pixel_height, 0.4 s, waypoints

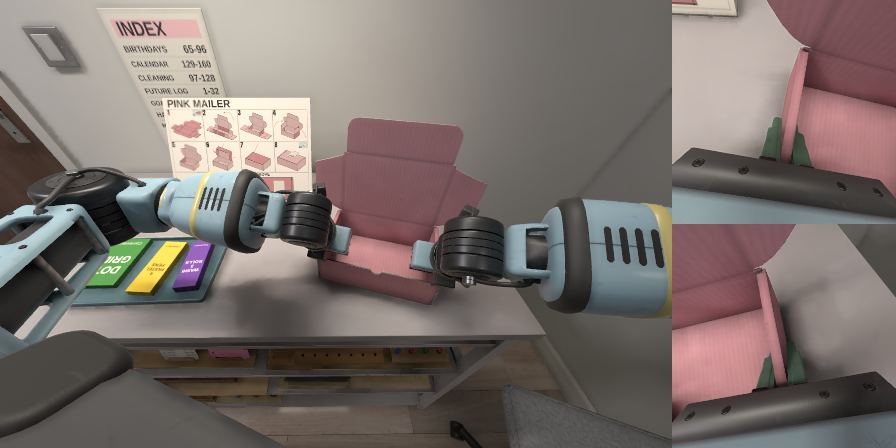R 208 398 298, 15 86 50, 96 -1 -28, 9. L -13 394 361, 14 83 53, 96 1 -28, 9. Base. Camera 425, 0 67 74, 100 0 0

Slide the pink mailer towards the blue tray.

R415264028501499500491 L316244031499498501491 B500500500
